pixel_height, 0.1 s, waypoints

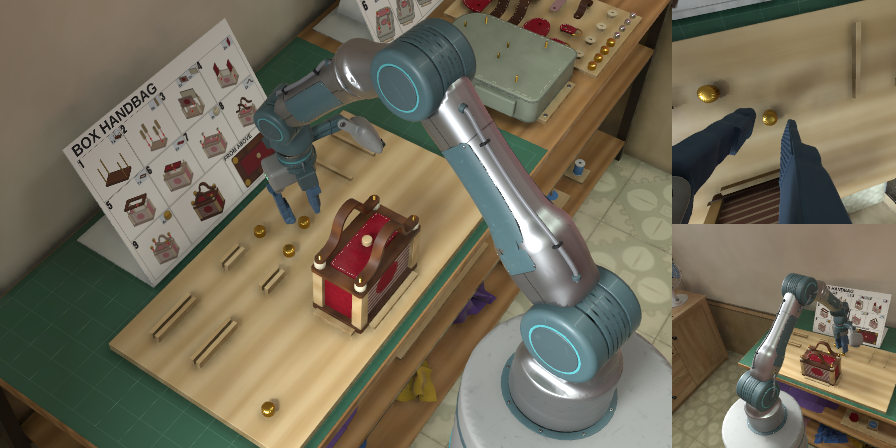R -47 1337 1177, 16 98 7, 89 -18 41, 36. Camera 1404, 0 76 65, 100 0 0

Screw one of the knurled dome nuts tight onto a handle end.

R309218030500500500491
